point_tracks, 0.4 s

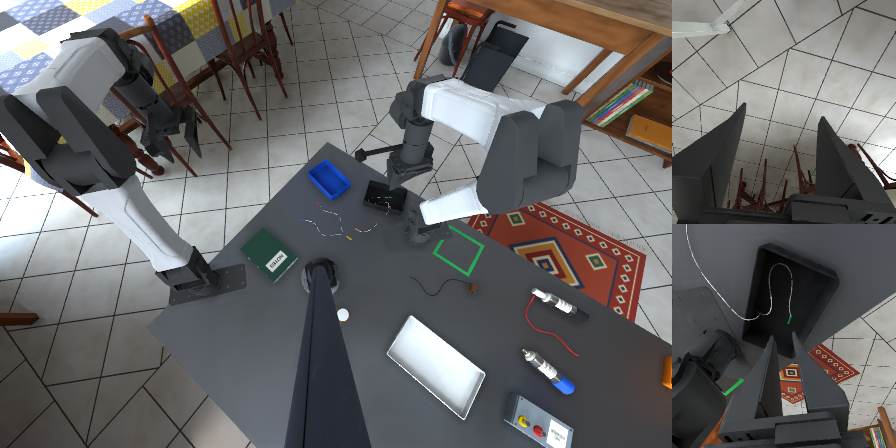R 157 -113 644, 8 54 84, -23 -81 54, 18. L -422 -187 625, 5 40 91, -98 19 -3, 75. Camera 621, 0 -39 -92
0: (395.7, 149.5, 0.543)
1: (392.1, 188.4, 0.633)
2: (387.3, 178.9, 0.654)
10: (149.2, 120.5, 0.516)
11: (166.9, 159.0, 0.624)
12: (201.0, 152.7, 0.627)

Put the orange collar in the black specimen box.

0: (386.4, 163.5, 0.511)
1: (388.2, 198.2, 0.608)
2: (376.7, 191.4, 0.623)
10: (149.2, 120.6, 0.516)
11: (166.9, 159.0, 0.624)
12: (201.0, 152.8, 0.627)
